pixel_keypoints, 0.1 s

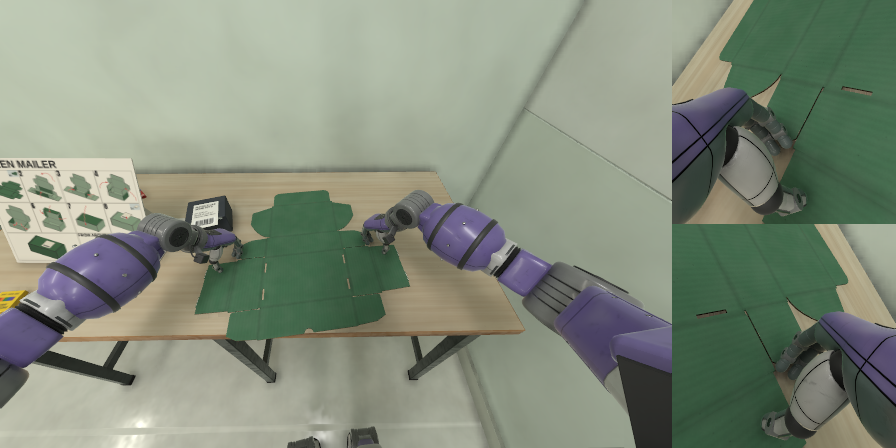R 125 66 696, 14 72 68, -63 -46 62, 45, tips 15 16 124, 23 77 125, 6 77 125, -10 40 66. L -315 109 656, -12 75 65, -41 56 -72, 46, tips 15 -16 124, 23 -76 125, 6 -77 125, -10 -40 66. Base. Camera 571, 0 -69 -73

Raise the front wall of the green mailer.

R538489501548541496530522504t500500500i501501500m500500500r500500500 L383511501383569495401543505t500500500i501499500m500500500r500501500
